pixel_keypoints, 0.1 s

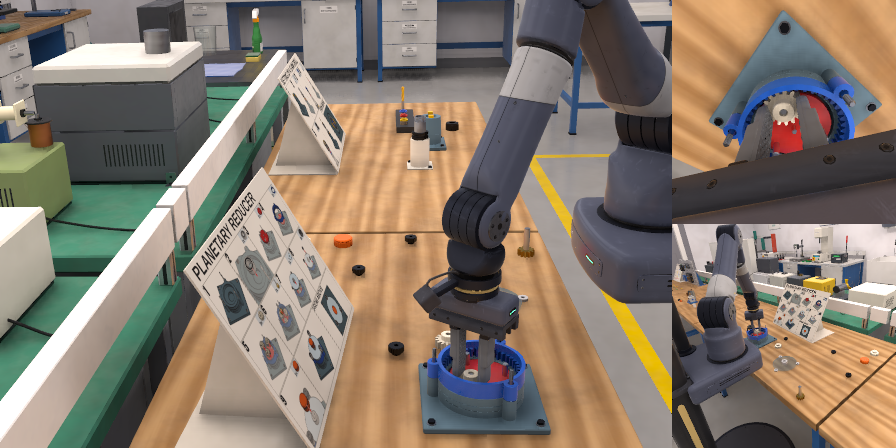R 187 201 1101, 3 93 36, -79 -20 58, 28. Base. Camera 655, -3 -93 -36

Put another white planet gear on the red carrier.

R637586495650712495618696495 B500500500
